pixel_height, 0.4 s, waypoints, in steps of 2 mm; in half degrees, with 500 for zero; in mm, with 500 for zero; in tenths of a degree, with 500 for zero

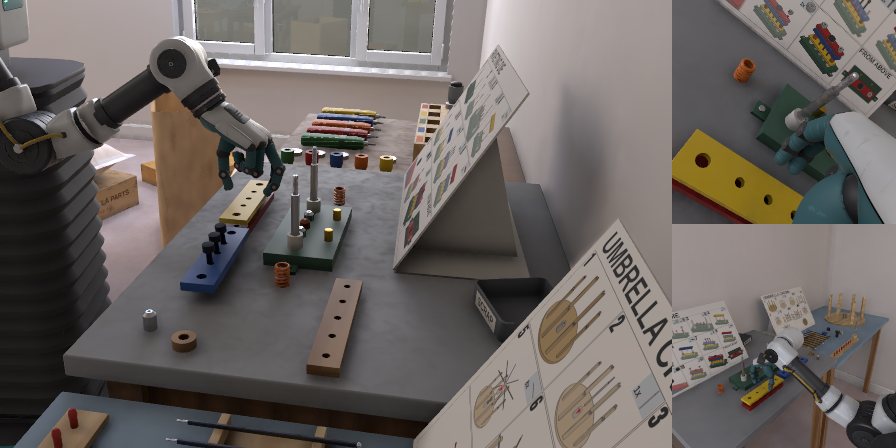R -132 376 1024, 0 100 0, 99 0 -16, 53, tips 15 13 124, 23 81 125, 6 81 125, -10 41 63, -22 40 58. Base. Camera 1232, 1 40 92, 100 -3 0

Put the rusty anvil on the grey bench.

R254138469500500500488t500506500i500494500m500494500r500499503l501499502 B500500500
